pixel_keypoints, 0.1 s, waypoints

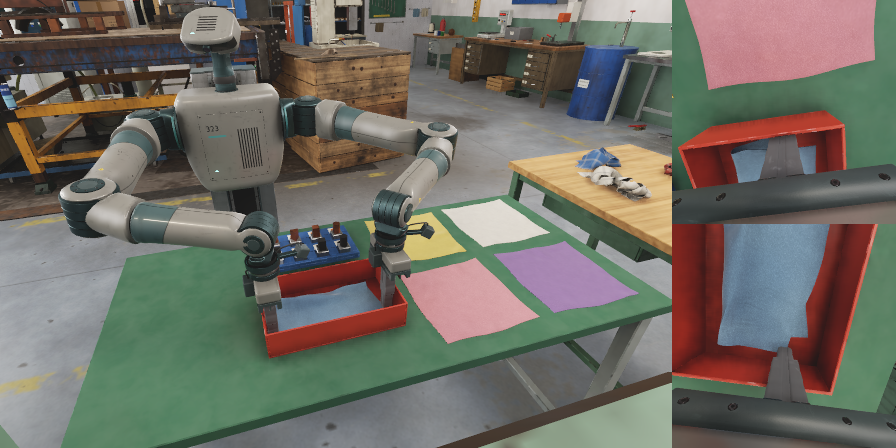R -142 241 844, 2 86 51, 27 49 -83, 0. L 124 190 913, 2 86 51, 27 48 -83, 0. Base. Camera 653, -3 -86 -51

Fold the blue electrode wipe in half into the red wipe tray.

R431599503436655502437664502 L551558503552621499547610506 B500500500
